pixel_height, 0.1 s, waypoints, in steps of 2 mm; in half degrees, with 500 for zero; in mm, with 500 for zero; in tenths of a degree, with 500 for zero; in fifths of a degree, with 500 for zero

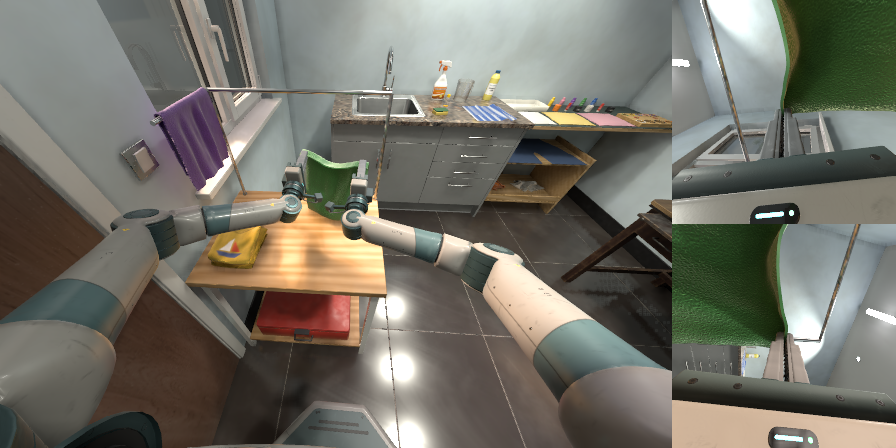R 93 413 701, 16 -17 97, -2 -99 -17, 3. L -118 414 771, 11 -17 98, 1 99 17, 3. Base. Head 4 45. Camera 1517, 0 71 70, 100 0 0

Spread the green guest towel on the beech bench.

R362164552501499500497 L303154552501500500497 B500500500 E500504
